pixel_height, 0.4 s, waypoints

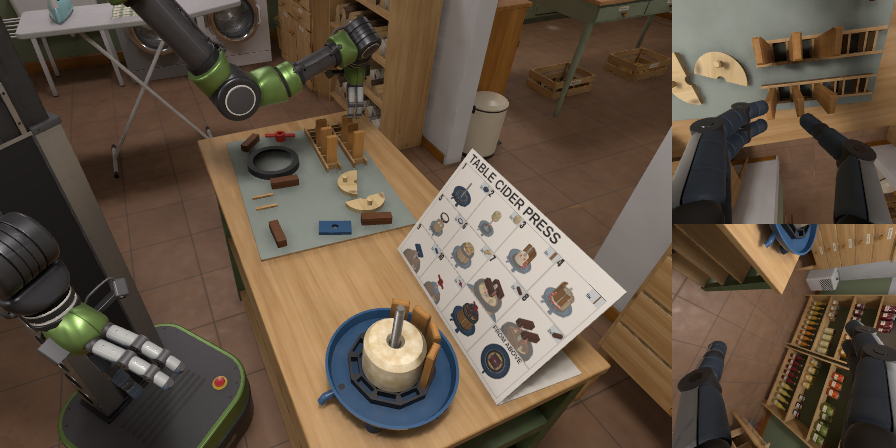R -248 553 295, 72 64 -28, 59 -77 -23, 126, tips 0 -75 146, 12 74 147, -12 74 147. L 51 596 1158, -2 100 0, -13 0 99, 35, tips 0 26 145, 12 -25 146, -12 -26 146. Base. Camera 773, 0 67 74, 100 -1 0

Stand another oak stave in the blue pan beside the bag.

R149381220t500500500i500500500m500500500 L347106145500478497501t500500500i500500500m500500500 B500500500
